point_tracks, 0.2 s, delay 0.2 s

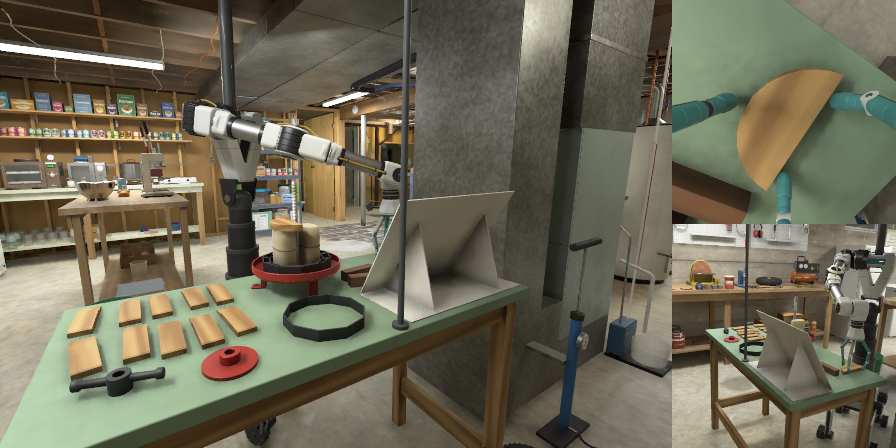R 199 109 1215, 2 98 18, 83 -11 55, 96, tips 0 -55 200, 47 27 200, -47 27 199. Base. Camera 342, -1 -98 -18
0: (389.3, 220.6, 1.194)
1: (376.9, 255.2, 1.184)
2: (400.1, 250.1, 1.247)
3: (0.000, -0.055, 0.200)
4: (0.047, 0.027, 0.200)
5: (-0.047, 0.027, 0.199)
base: (0.000, 0.000, 0.000)

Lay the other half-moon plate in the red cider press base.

0: (389.2, 220.9, 1.194)
1: (379.8, 254.8, 1.191)
2: (397.3, 251.1, 1.239)
3: (0.000, -0.043, 0.199)
4: (0.033, 0.019, 0.200)
5: (-0.032, 0.019, 0.199)
